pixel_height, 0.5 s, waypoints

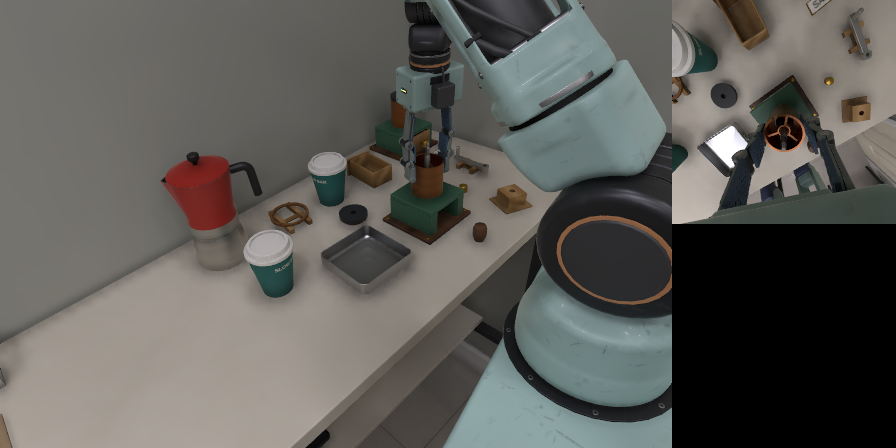R 125 423 731, -1 100 0, 92 1 39, 58. Base. Camera 543, -6 59 80, 99 10 0

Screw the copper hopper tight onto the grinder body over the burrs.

R426164119500502500515 B500500500
